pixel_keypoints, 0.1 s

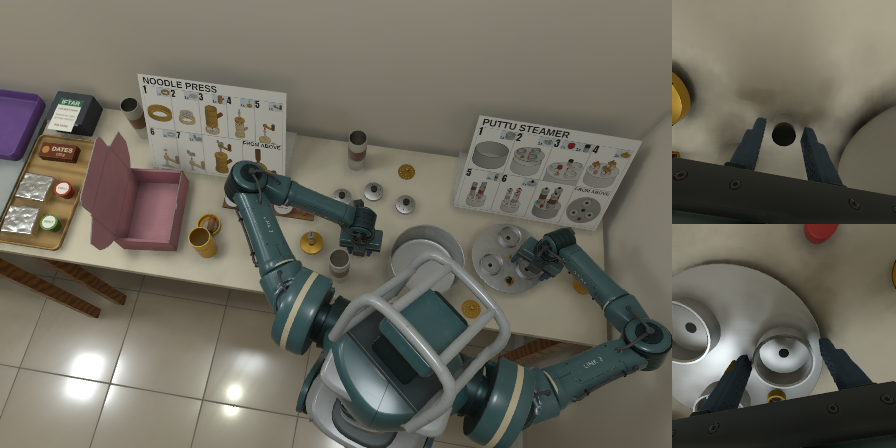R 545 124 1423, 0 37 93, 80 55 -22, 79. L 68 76 1439, 1 39 92, 99 14 -7, 42. Base. Camera 1395, 0 -38 -93

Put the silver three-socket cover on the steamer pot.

R707543500681555497700573503 L524515499526538500519537498 B500500500
